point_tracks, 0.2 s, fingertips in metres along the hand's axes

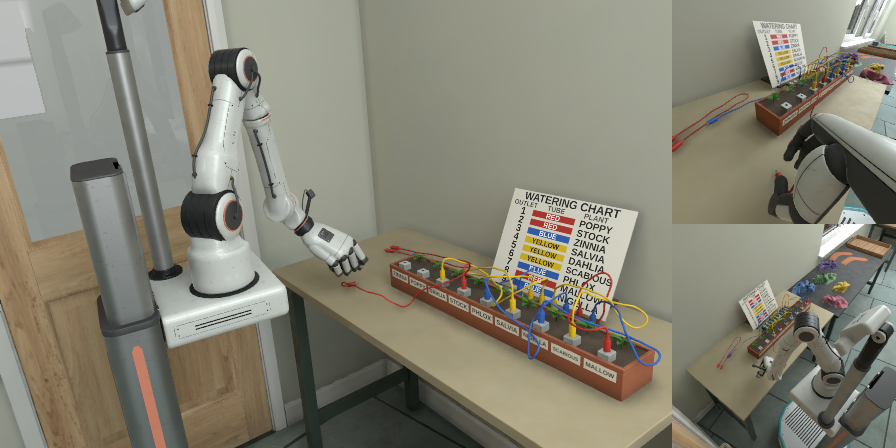R 36 132 1729, 27 67 69, 85 18 -50, 15, tips 24 41 154, 25 93 156, 9 62 105, -14 57 94, -30 55 85. Base. Camera 1558, -10 -94 -33
0: (336.3, 240.7, 1.646)
1: (341.8, 264.9, 1.738)
2: (351.6, 267.4, 1.720)
3 thumb: (0.024, 0.041, 0.154)
4 index: (0.025, 0.093, 0.156)
5 middle: (0.009, 0.062, 0.105)
6 ring: (-0.014, 0.057, 0.094)
7 little: (-0.030, 0.055, 0.085)
base: (0.000, 0.000, 0.000)

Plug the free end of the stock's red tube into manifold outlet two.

0: (329.1, 243.1, 1.654)
1: (340.8, 267.1, 1.741)
2: (348.9, 270.2, 1.717)
